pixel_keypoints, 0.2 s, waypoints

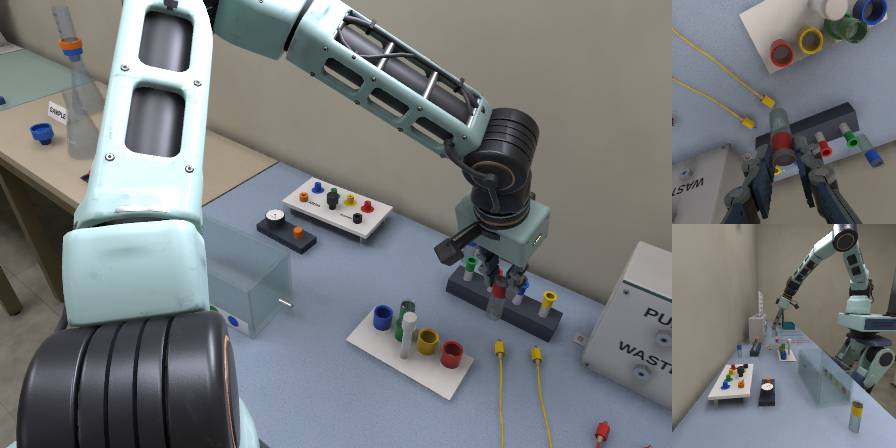R 246 82 727, 27 56 78, -70 -45 56, 23. Base. Camera 1443, 2 -79 -62

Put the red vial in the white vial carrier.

R632548501647619504625600499 B500500500
